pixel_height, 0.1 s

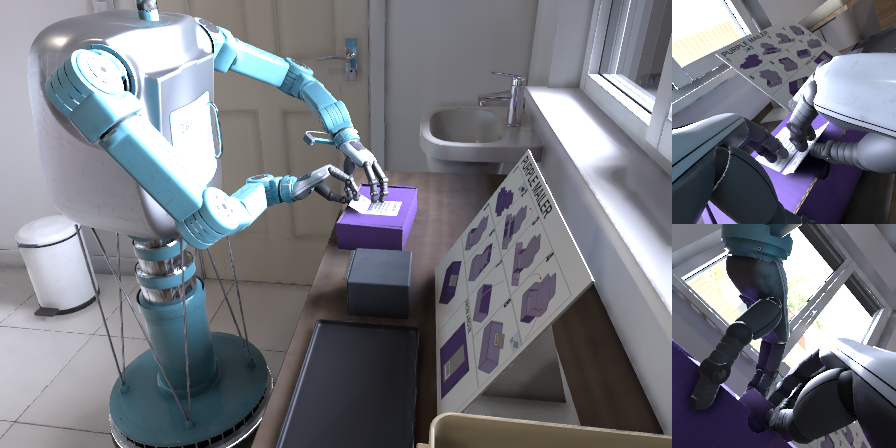R 22 502 1104, 84 50 -21, 49 -87 -12, 0, tips 14 38 123, 21 54 124, 4 53 125. L 45 519 1141, 3 95 -32, -66 26 70, 76, tips 15 -3 124, 21 -90 126, 4 -99 125. Base. Camera 586, -2 46 89, 100 4 0

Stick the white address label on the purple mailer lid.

R353196083500500500507t500496500i500503500m500503500 L361198061502500502497t500500500i500500500m499507501 B500500500
